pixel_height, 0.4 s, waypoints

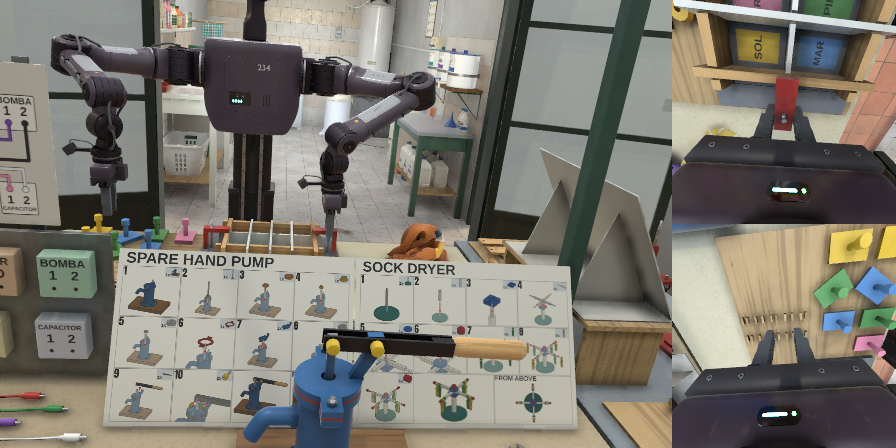R -526 470 1293, 0 100 1, -9 -1 100, 27. L 26 567 1512, 1 100 0, -9 0 100, 26. Base. Camera 664, 3 34 94, 100 -8 0

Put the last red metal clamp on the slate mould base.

R109207194 L328233088500500500475 B500500500
